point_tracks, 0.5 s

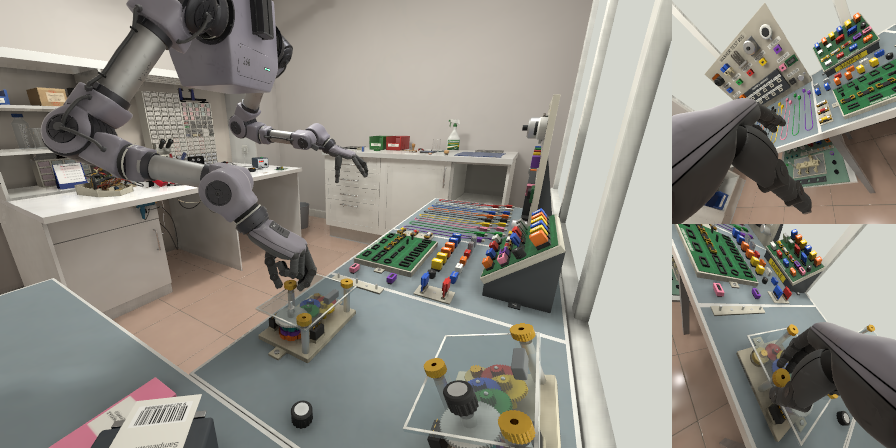R -94 119 617, 0 95 30, 100 0 0, 29, tips 15 25 124, 22 69 125, 5 69 125, -11 40 67, -27 38 59. L 59 -187 1207, 24 94 25, -94 17 29, 96, tips 15 12 123, 26 -105 124, 5 -106 125, -16 -106 122, -40 -102 103. Base. Camera 391, -1 -95 -31
0: (285.9, 225.2, 0.580)
1: (276.8, 281.1, 0.617)
2: (300.9, 281.0, 0.617)
3: (0.015, 0.025, 0.124)
4: (0.022, 0.069, 0.125)
5: (0.005, 0.069, 0.125)
6: (-0.011, 0.040, 0.067)
7: (-0.027, 0.038, 0.059)
10: (342.7, 146.2, 1.177)
11: (336.2, 179.3, 1.224)
12: (363.9, 173.1, 1.191)
13: (0.015, 0.012, 0.123)
14: (0.026, -0.105, 0.124)
15: (0.005, -0.106, 0.125)
16: (-0.016, -0.106, 0.122)
17: (-0.040, -0.102, 0.103)
base: (0.000, 0.000, 0.000)

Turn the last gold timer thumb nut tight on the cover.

0: (284.8, 225.3, 0.578)
1: (280.8, 286.7, 0.594)
2: (295.2, 276.0, 0.636)
4: (0.023, 0.069, 0.125)
10: (342.8, 146.2, 1.177)
11: (336.3, 179.3, 1.224)
12: (364.1, 173.0, 1.190)
